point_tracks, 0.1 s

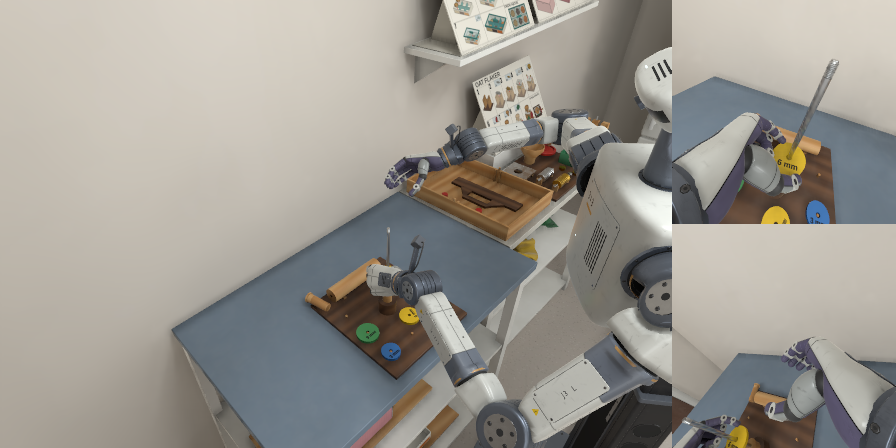R 180 -104 1254, -55 82 -12, -71 -39 58, 68, tips 15 6 125, 21 88 126, 4 88 125, -12 89 122, -28 91 109. L 136 131 1203, 24 9 97, 96 10 -25, 34, tips 15 -12 125, 15 -79 125, 6 -44 67, -10 -42 59, -21 -40 54. Base. Camera 1009, -5 -79 -61
0: (422.2, 151.2, 1.268)
1: (412.2, 191.3, 1.229)
2: (387.2, 180.4, 1.279)
3: (0.015, 0.006, 0.125)
4: (0.021, 0.088, 0.126)
5: (0.004, 0.088, 0.125)
6: (-0.012, 0.089, 0.122)
7: (-0.028, 0.091, 0.109)
10: (379.1, 272.8, 1.087)
11: (395.7, 273.3, 1.196)
12: (375.7, 270.6, 1.210)
13: (0.015, -0.012, 0.125)
14: (0.015, -0.079, 0.125)
15: (0.006, -0.044, 0.067)
16: (-0.010, -0.042, 0.059)
17: (-0.021, -0.040, 0.054)
base: (0.000, 0.000, 0.000)

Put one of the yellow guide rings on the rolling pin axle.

0: (422.2, 151.2, 1.268)
1: (412.2, 191.3, 1.228)
2: (387.2, 180.4, 1.279)
3: (0.015, 0.005, 0.125)
4: (0.021, 0.089, 0.126)
5: (0.004, 0.089, 0.125)
6: (-0.012, 0.090, 0.122)
10: (379.0, 285.0, 1.111)
11: (392.4, 284.0, 1.223)
12: (378.3, 282.0, 1.232)
13: (0.016, -0.018, 0.125)
14: (0.015, -0.073, 0.125)
16: (-0.010, -0.041, 0.059)
